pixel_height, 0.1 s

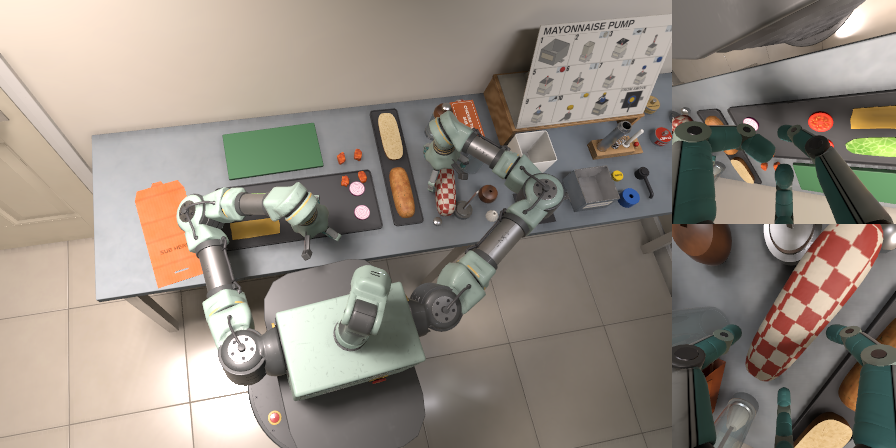R 429 1335 688, 20 98 1, -98 20 -5, 106, tips 0 -61 147, 53 30 147, -53 31 147. L 67 1246 463, 26 96 13, -85 29 -44, 9, tips 0 0 147, 16 -10 108, -17 -9 108. Base. Camera 1374, 8 93 36, 100 -9 0

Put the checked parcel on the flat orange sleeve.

R440179039500503500501t500500500i500500500m500500500 L318227127t500500500i500500500m500500501 B500500500
